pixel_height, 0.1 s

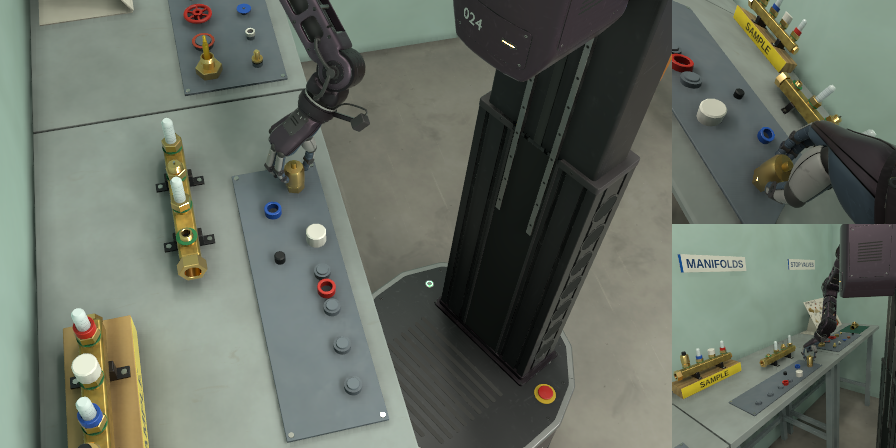R -68 1071 908, 0 100 0, -87 0 -48, 28, tips 12 18 104, 20 59 105, 6 59 105, -8 35 48, -18 34 44. Base. Camera 1123, 0 80 60, 100 0 0

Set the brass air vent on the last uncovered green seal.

R293169052500499500485t501517495i499492498m500492497r500500501l500500500 B500500500
